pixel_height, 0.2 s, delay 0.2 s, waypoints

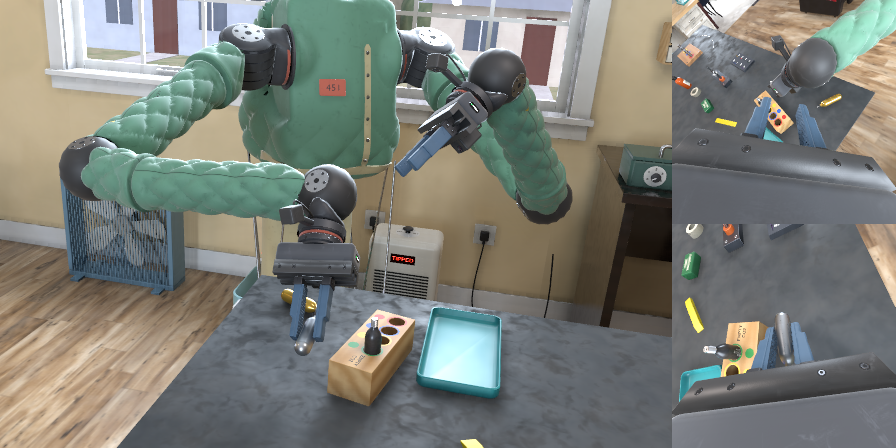R -15 451 789, -9 68 -72, -96 14 24, 21. L 123 260 953, -65 56 -52, -27 46 84, 36. Camera 516, 2 35 94, 100 -5 0

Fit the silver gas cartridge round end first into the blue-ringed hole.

R336274129545510426497 L392169248484512489500
